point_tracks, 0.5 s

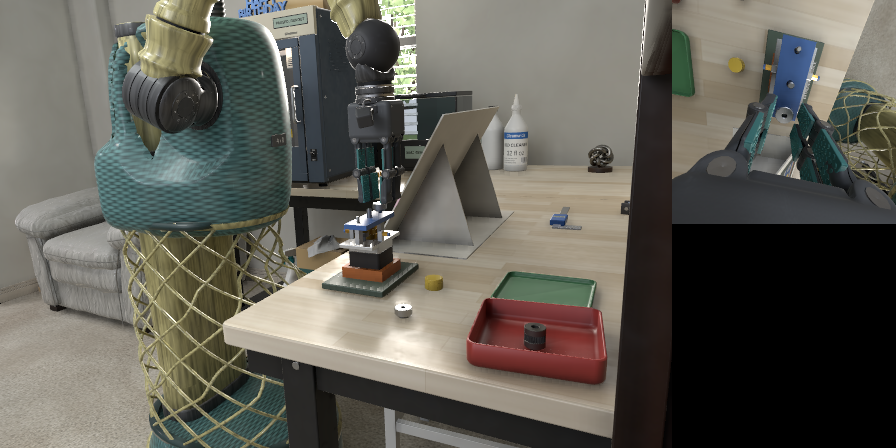R 74 -57 860, 6 97 22, -81 -8 58, 30. Camera 1054, -6 -97 -23
0: (375.1, 117.5, 0.834)
1: (391.2, 189.9, 0.846)
2: (366.0, 188.8, 0.875)

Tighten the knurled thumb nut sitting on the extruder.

0: (375.4, 125.4, 0.836)
1: (393.4, 195.8, 0.863)
2: (364.3, 197.8, 0.863)
